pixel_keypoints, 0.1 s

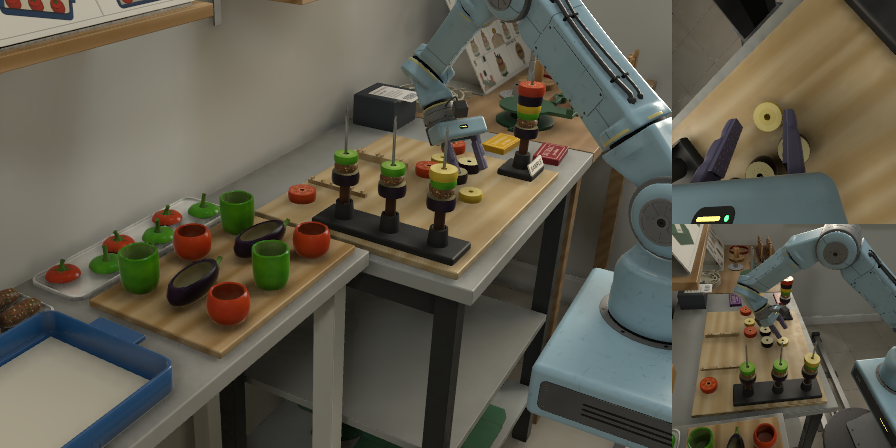R 224 -103 1470, 27 95 -14, -89 19 -42, 50. Camera 636, 2 -90 -45

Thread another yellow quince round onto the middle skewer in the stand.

R601330506636415506605424506
